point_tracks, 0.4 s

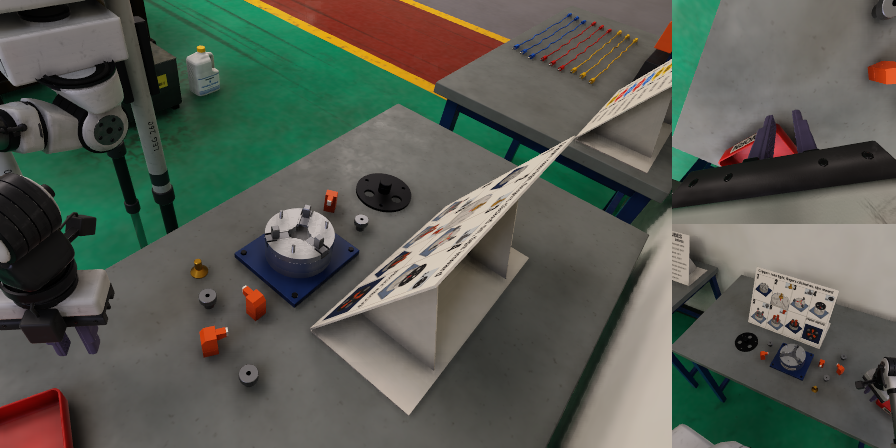R -329 152 565, -12 71 70, 98 -1 19, 24. Base. Camera 1467, 12 -70 -71
0: (45.2, 285.2, 0.481)
1: (57.2, 343.7, 0.560)
2: (95.3, 341.5, 0.569)
base: (0.000, 0.000, 0.000)

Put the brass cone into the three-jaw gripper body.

0: (121.8, 230.9, 0.550)
1: (124.0, 289.6, 0.630)
2: (157.0, 288.1, 0.638)
